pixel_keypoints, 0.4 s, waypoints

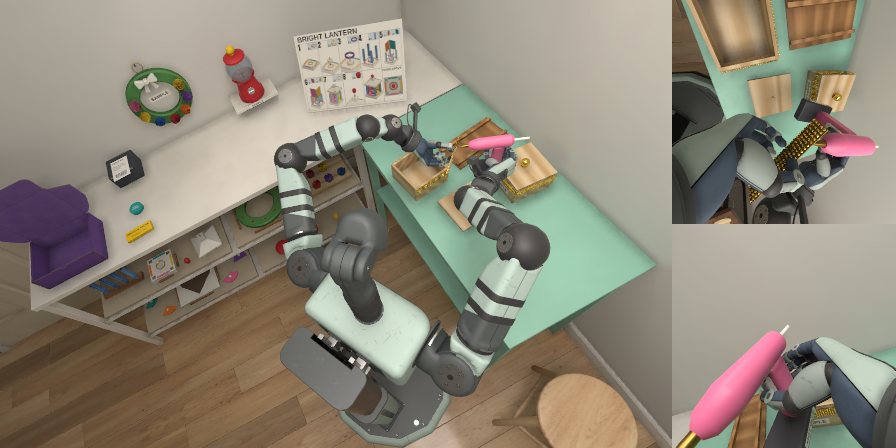R 457 -207 1079, 3 -68 73, 98 -13 -16, 35, tips 13 15 104, 18 63 105, 3 63 105, -10 63 102. L 331 -194 1063, 94 18 -29, -17 -47 -87, 11, tips 14 -22 91, 14 -55 92, 6 -36 57, -8 -32 49. Base. Camera 1173, -20 -46 -86

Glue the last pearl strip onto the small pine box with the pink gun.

R672424502651389501667385503t500511498i499494499m501496499r500498500 L574388500616393504615399495t500495498i501506498m500500500r500500500
